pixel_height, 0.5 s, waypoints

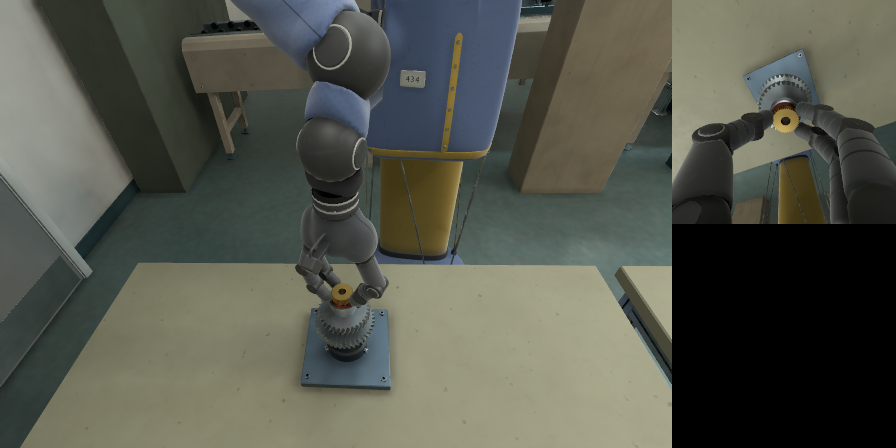R -22 468 361, -1 100 1, -86 -1 50, 26, tips 0 -24 176, 15 24 178, -15 25 178. Base. Camera 649, -5 67 74, 100 7 0

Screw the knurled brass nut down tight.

R341290181500615500485t500526488i500479492m500479492 B500500500
